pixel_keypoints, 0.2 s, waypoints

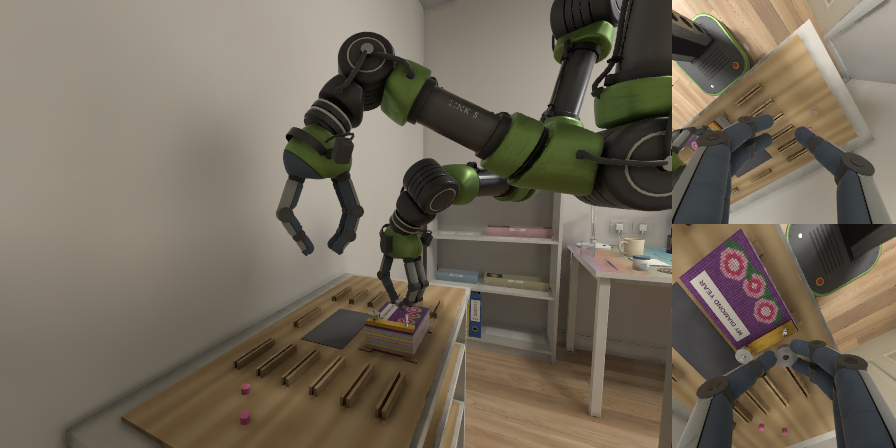R 130 151 621, 3 99 12, 59 7 -80, 14, tips 0 -16 144, 12 15 146, -12 15 146. L -19 24 420, 4 99 12, -94 8 -33, 23, tips 0 20 146, 12 -20 147, -12 -20 146. Base. Camera 357, -3 -99 -11

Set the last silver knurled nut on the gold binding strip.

R564525509562611498570614516t500512496i500488495m500490496 L481391500472527502498523498t500500499i500500500m500500501
